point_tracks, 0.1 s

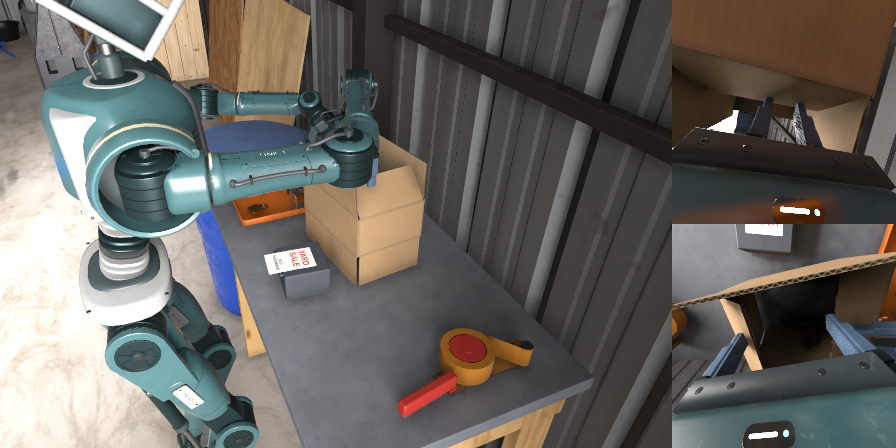R 48 -125 1187, 2 83 56, -54 -46 70, 110. L 37 -168 1306, 51 77 -38, 83 -32 45, 30. Base. Camera 1609, -1 -83 -56
0: (355.7, 122.4, 1.120)
1: (371.8, 181.3, 1.141)
2: (340.3, 159.9, 1.233)
10: (326.0, 126.2, 1.352)
11: (356.9, 156.0, 1.317)
12: (341.1, 161.1, 1.295)
base: (0.000, 0.000, 0.000)

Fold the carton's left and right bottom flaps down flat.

0: (351.5, 128.8, 1.143)
1: (366.9, 186.4, 1.166)
2: (336.3, 164.6, 1.256)
10: (326.1, 127.0, 1.353)
11: (357.0, 156.8, 1.319)
12: (341.2, 162.0, 1.296)
